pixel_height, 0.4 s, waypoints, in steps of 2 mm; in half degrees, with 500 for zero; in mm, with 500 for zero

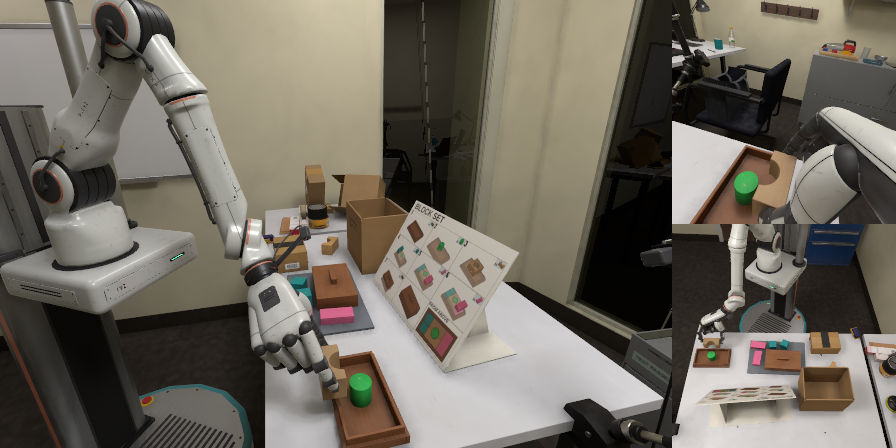R -34 450 492, 47 88 0, 18 -10 -98, 57, tips 21 12 177, 21 118 178, 9 64 90, -14 60 80, -31 59 73. Camera 1295, -1 34 94, 100 4 0

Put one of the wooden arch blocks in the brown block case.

R338364421500499499485t501521498i502480499m500500500r500500500l501500500
